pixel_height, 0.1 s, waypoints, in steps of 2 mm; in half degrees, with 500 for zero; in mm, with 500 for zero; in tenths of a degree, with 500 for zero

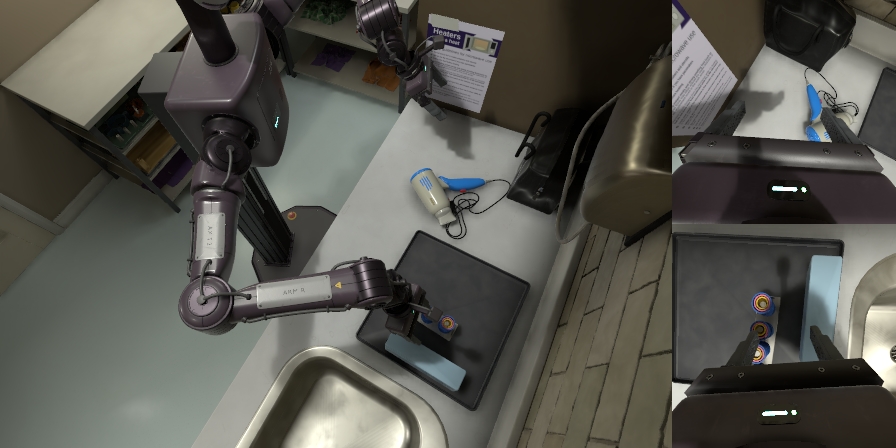R 92 907 178, 40 90 -16, -40 1 -92, 74. L 189 756 735, 64 77 -9, -15 0 -99, 110. Base. Camera 1907, -11 89 45, 99 12 0

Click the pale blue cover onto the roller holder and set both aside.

R422333501500506504500 L440097576500499500500 B500500500
